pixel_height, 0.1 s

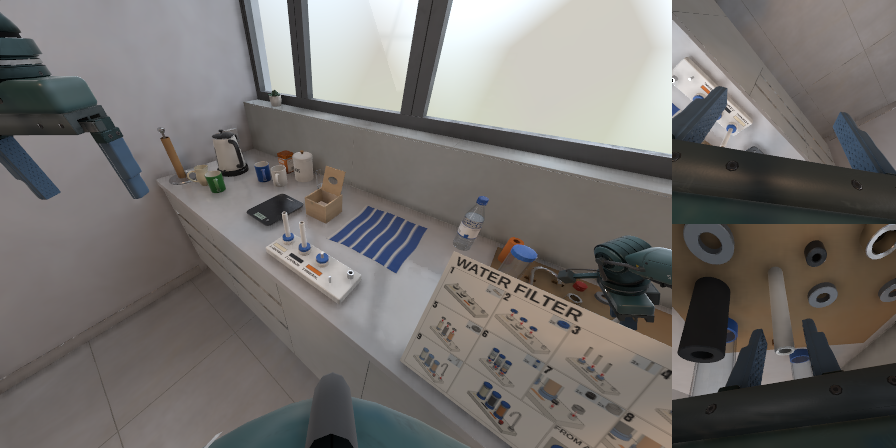R 672 506 272, 46 86 -21, 42 0 91, 38. L -321 144 260, 0 100 0, -100 0 -1, 110. Base. Camera 605, 0 62 79, 100 0 0

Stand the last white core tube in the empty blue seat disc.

R621321099500500500470 B500500500
